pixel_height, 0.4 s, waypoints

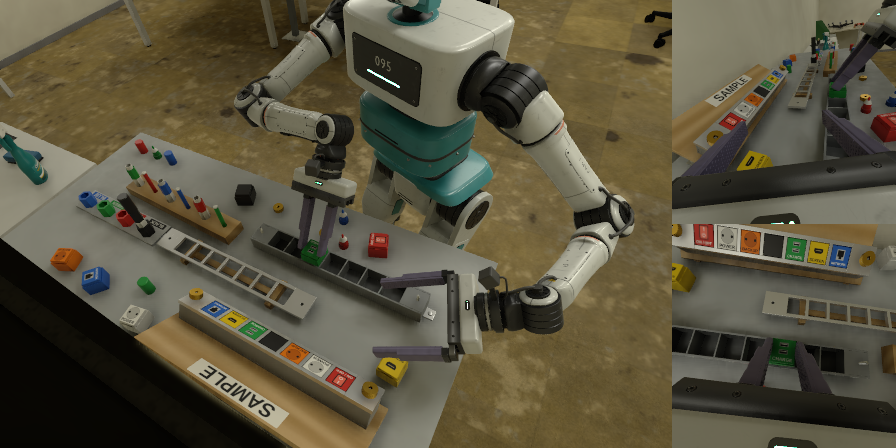R -115 695 515, -27 84 -48, -87 1 50, 39. L 30 673 330, -93 32 16, 17 1 99, 128. Base. Camera 771, -7 77 64, 100 9 0

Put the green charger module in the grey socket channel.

R312251056501500499491 L384315098
